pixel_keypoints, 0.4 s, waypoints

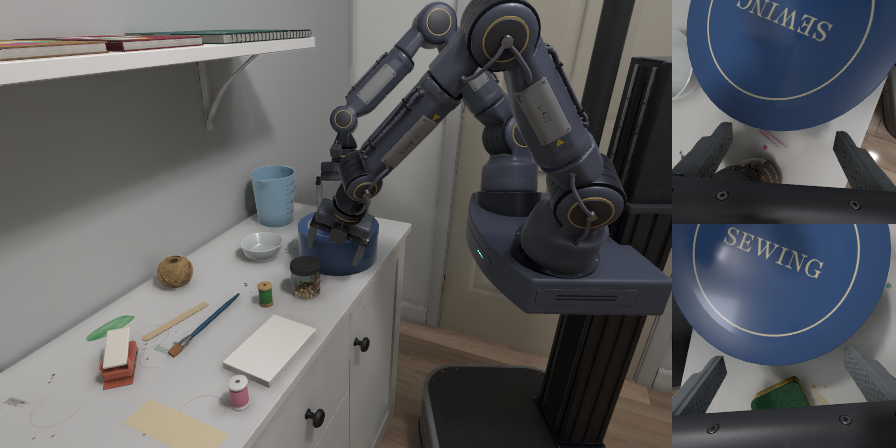R 19 -38 1128, -1 99 10, -99 -2 14, 110. L -5 57 949, -22 64 74, 94 35 -3, 94. Camera 527, -1 -91 -42

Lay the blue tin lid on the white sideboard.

R509406499531478500482474498 L515502473514561488480519493
